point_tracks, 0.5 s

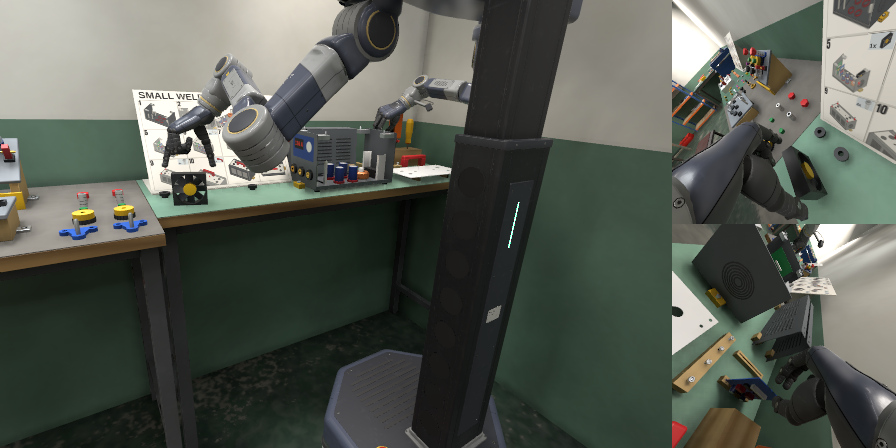R 186 -364 1482, -32 74 58, -83 7 -55, 16, tips 15 32 124, 24 63 125, 7 62 125, -10 40 66, -21 40 59. L -362 -152 901, -5 94 33, 95 -6 29, 65, tips 15 8 124, 15 -101 125, 6 -44 74, -10 -41 66, -21 -40 59. Base. Camera 1104, 5 -94 -34
0: (393.4, 105.2, 1.412)
1: (384.3, 133.2, 1.492)
2: (377.5, 132.6, 1.472)
3: (0.015, 0.032, 0.124)
4: (0.024, 0.063, 0.125)
5: (0.007, 0.062, 0.125)
6: (-0.010, 0.040, 0.066)
7: (-0.021, 0.040, 0.059)
10: (183.4, 110.2, 0.861)
11: (206.1, 161.1, 0.914)
12: (169.0, 161.3, 0.889)
13: (0.015, 0.008, 0.124)
14: (0.015, -0.101, 0.125)
15: (0.006, -0.044, 0.074)
16: (-0.010, -0.041, 0.066)
17: (-0.021, -0.040, 0.059)
base: (0.000, 0.000, 0.000)

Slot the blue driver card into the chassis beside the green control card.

0: (393.0, 105.6, 1.412)
1: (384.1, 133.6, 1.492)
2: (377.2, 133.0, 1.472)
7: (-0.022, 0.040, 0.059)
10: (183.0, 110.2, 0.861)
11: (205.7, 161.1, 0.914)
12: (168.6, 161.3, 0.889)
13: (0.015, 0.007, 0.124)
